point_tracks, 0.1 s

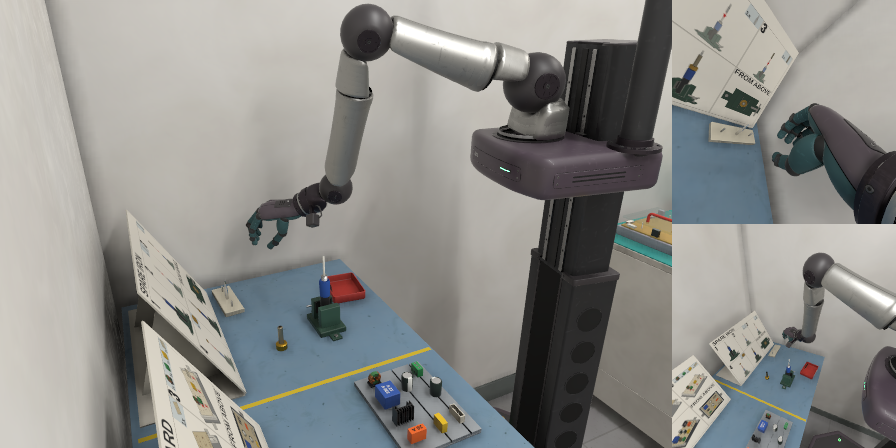R -179 44 1223, -34 76 56, -93 -34 -11, 22, tips 15 28 124, 21 66 125, 4 65 125, -13 66 122, -28 68 109. Base. Camera 660, -3 -92 -38
0: (275.9, 202.6, 1.156)
1: (270.5, 243.6, 1.225)
2: (254.2, 237.8, 1.221)
3: (0.015, 0.028, 0.124)
4: (0.021, 0.066, 0.125)
5: (0.004, 0.065, 0.125)
6: (-0.013, 0.066, 0.122)
7: (-0.028, 0.068, 0.109)
base: (0.000, 0.000, 0.000)

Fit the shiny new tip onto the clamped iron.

0: (250.4, 210.2, 1.158)
1: (245.6, 253.2, 1.218)
2: (229.0, 247.1, 1.215)
3: (0.015, 0.028, 0.125)
